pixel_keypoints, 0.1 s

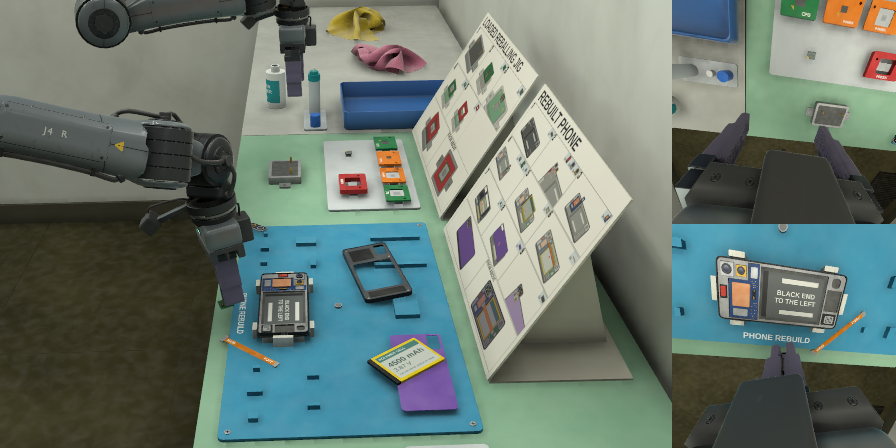R -150 99 1241, 15 90 42, 33 35 -87, 8. L -82 -288 1750, 3 89 45, -1 45 -89, 94. Base. Camera 706, -1 -88 -47

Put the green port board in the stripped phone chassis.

R388486492402594490402605492 L456200500 B500500500
